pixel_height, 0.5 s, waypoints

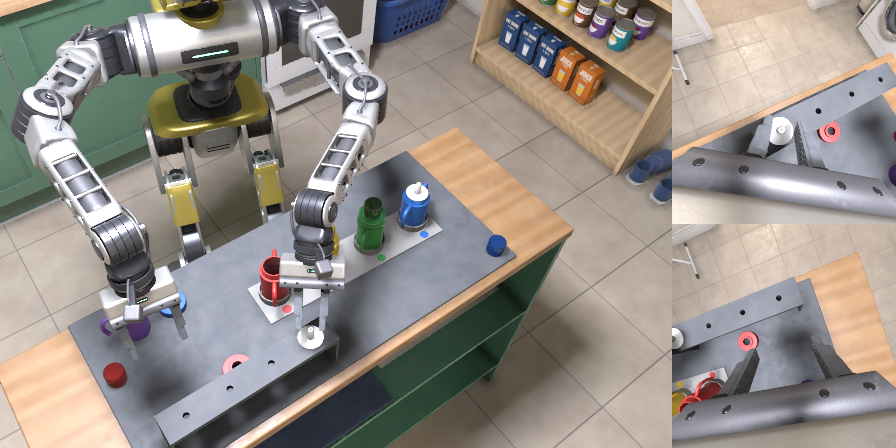R -256 985 514, 17 94 -30, -88 1 -47, 73. L -4 1023 577, -2 82 -57, -100 0 3, 31. Base. Camera 1185, 3 79 61, 100 -4 0

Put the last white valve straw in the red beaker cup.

R157340200 L310331128500499500469 B500500500
